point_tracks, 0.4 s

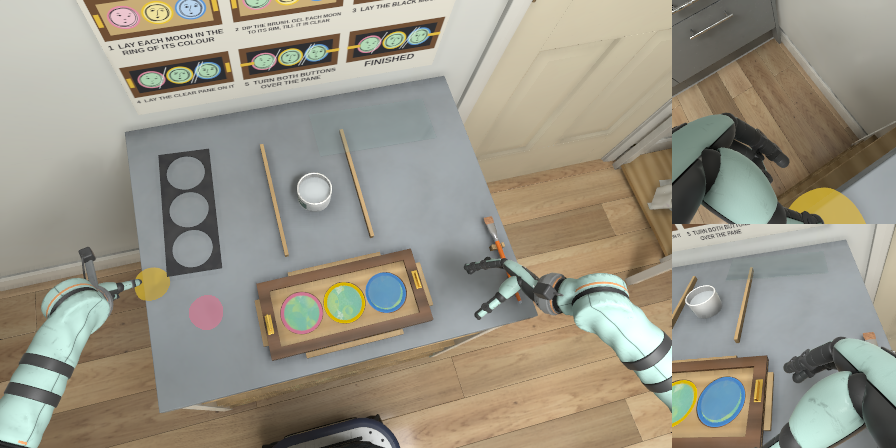R 241 114 869, -78 43 46, 2 -71 70, 81, tips 13 -10 103, 18 89 104, 3 90 105. L -402 121 953, 42 -16 90, 83 -34 -45, 31, tips 12 -9 105, 13 -69 105, 5 -37 63. Base. Camera 980, 6 -36 -93
0: (541.0, 261.9, 0.814)
1: (479.3, 313.3, 0.834)
2: (469.4, 266.5, 0.904)
3: (0.013, -0.010, 0.103)
4: (0.018, 0.089, 0.104)
5: (0.003, 0.090, 0.105)
10: (67.4, 306.0, 0.846)
11: (132.6, 282.9, 0.942)
12: (115.4, 290.6, 0.965)
13: (0.012, -0.009, 0.105)
14: (0.013, -0.069, 0.105)
15: (0.005, -0.037, 0.063)
base: (0.000, 0.000, 0.000)

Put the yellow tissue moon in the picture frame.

10: (62.7, 316.0, 0.865)
11: (130.0, 283.2, 0.938)
12: (120.2, 291.8, 0.972)
13: (0.013, -0.008, 0.105)
15: (0.005, -0.037, 0.062)
